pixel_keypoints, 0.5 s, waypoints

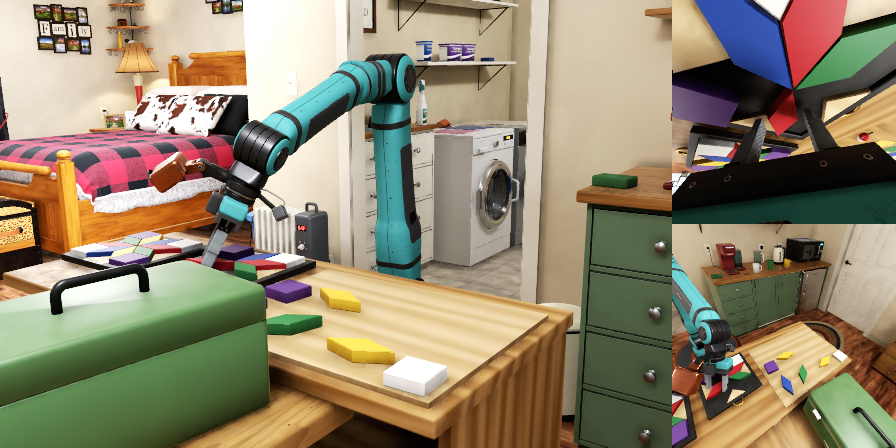R -236 59 1272, -45 88 13, 14 21 -97, 54. Camera 1250, -2 -98 -22

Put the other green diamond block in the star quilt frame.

R404437481376516481375530480
